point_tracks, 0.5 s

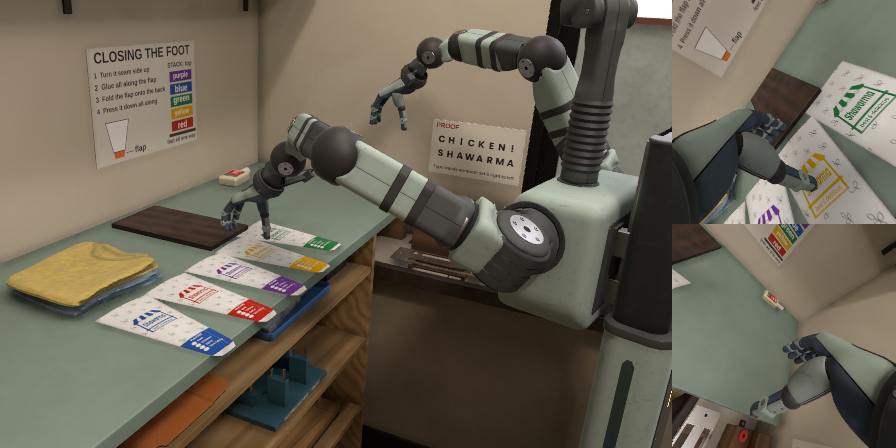R 129 -248 1543, -4 94 35, -77 -25 59, 79, tips 13 -6 104, 18 86 105, 3 86 105, -10 86 102. L -184 11 1332, -7 93 36, 87 24 -43, 74, tips 13 4 105, 18 -82 106, 3 -83 106, -11 -83 102. Base. Camera 1331, 4 -94 -35
0: (391.1, 72.5, 1.501)
1: (404.2, 125.5, 1.513)
2: (371.3, 119.1, 1.572)
3: (0.013, -0.006, 0.104)
4: (0.018, 0.086, 0.105)
5: (0.003, 0.086, 0.105)
6: (-0.010, 0.086, 0.102)
10: (249.7, 174.3, 1.288)
11: (266.6, 233.8, 1.311)
12: (230.7, 223.1, 1.352)
13: (0.013, 0.004, 0.105)
14: (0.018, -0.082, 0.106)
15: (0.003, -0.083, 0.106)
16: (-0.011, -0.083, 0.102)
base: (0.000, 0.000, 0.000)

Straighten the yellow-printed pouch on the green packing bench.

0: (391.0, 72.4, 1.500)
1: (404.3, 125.5, 1.512)
2: (371.2, 119.0, 1.571)
10: (258.6, 174.1, 1.272)
11: (268.8, 235.4, 1.288)
12: (246.2, 222.2, 1.345)
13: (0.012, -0.002, 0.104)
14: (0.018, -0.078, 0.106)
15: (0.003, -0.076, 0.105)
16: (-0.011, -0.075, 0.102)
base: (0.000, 0.000, -0.001)
